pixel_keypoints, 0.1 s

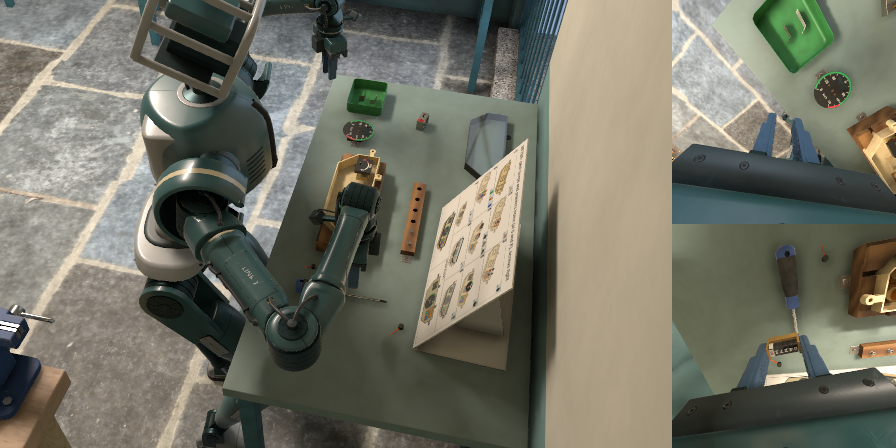R 38 99 1450, -3 68 73, 12 -72 68, 42. L -17 -403 1869, -2 68 74, 44 67 -60, 22. Base. Camera 1256, 3 -68 -74

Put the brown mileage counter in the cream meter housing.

R522483525518557526521526522 L493212500496278500489265500 B500500500
